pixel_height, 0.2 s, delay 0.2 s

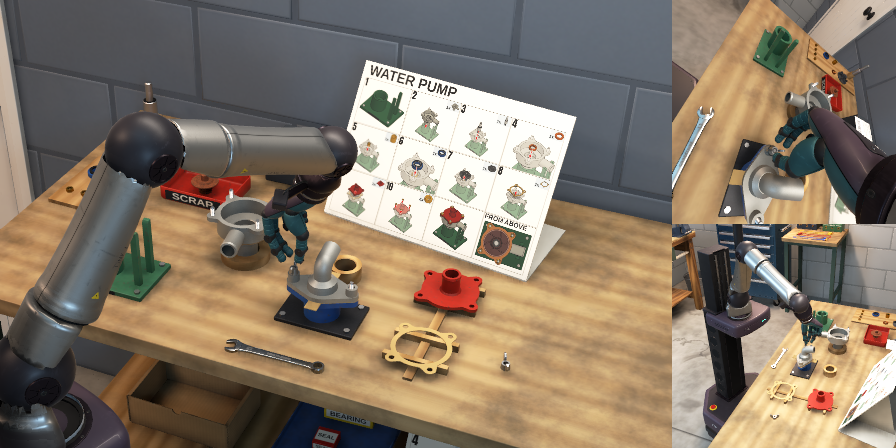R -56 1073 1512, 16 99 -6, -78 16 61, 15, tips 16 32 124, 24 62 126, 6 61 125, -10 40 66, -21 39 60. Base. Camera 1187, 1 56 83, 100 -2 0

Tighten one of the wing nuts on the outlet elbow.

R290263094511571504499t500500500m500499499r500500500l500500500 B500500500
